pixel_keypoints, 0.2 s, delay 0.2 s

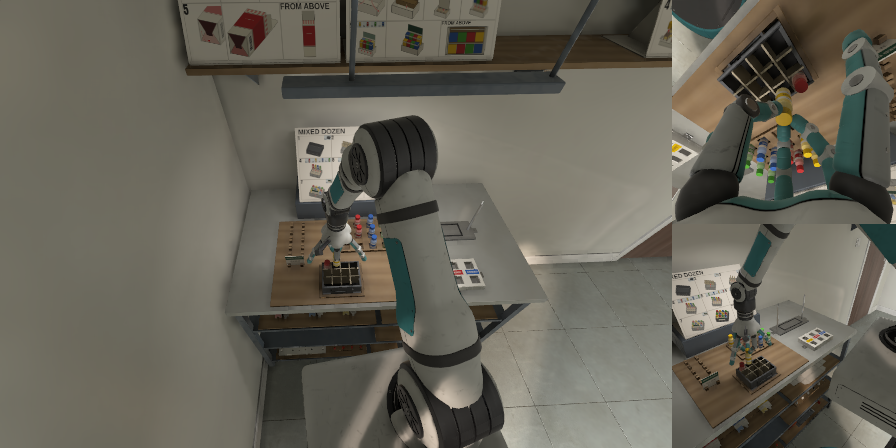R 1 100 981, 0 64 77, -5 -76 64, 16, tips 0 -16 146, 93 -30 143, 9 13 147, -9 13 146, -94 -30 143. Base. Camera 961, 0 -64 -76

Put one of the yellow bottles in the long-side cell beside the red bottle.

R499510503500545507499537498t500508495i498501501m495494496r504495497l502501501 B500500500
